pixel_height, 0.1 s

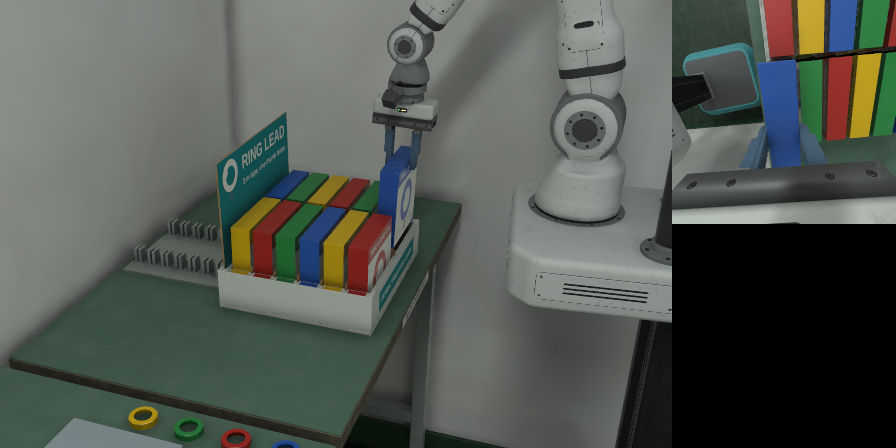R 125 549 1438, -4 100 1, -94 -4 33, 35. Base. Camera 772, 0 43 90, 100 -1 0

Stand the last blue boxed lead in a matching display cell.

R399173197500500500496
